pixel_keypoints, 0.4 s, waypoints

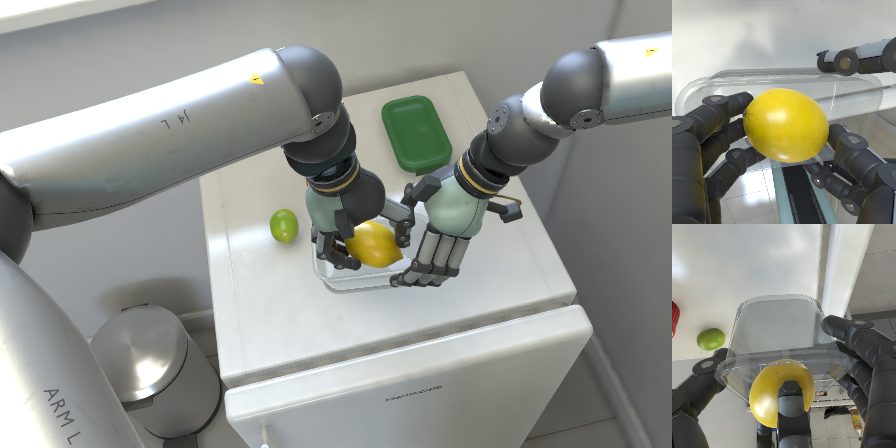R 93 33 788, -46 57 68, 15 80 -57, 76, tips 0 -50 144, 23 39 147, 0 44 147, -23 47 147. L 41 26 770, 29 54 79, 96 -18 -22, 61, tips 0 44 145, 23 -32 146, 0 -35 146, -23 -20 144. Camera 1673, -10 -56 -82

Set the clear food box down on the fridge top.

R623454500563499495576573505t500515500i500494500m500487499r500483499 L521474529566542530518551527t500484499i500512498m500513497r500500500
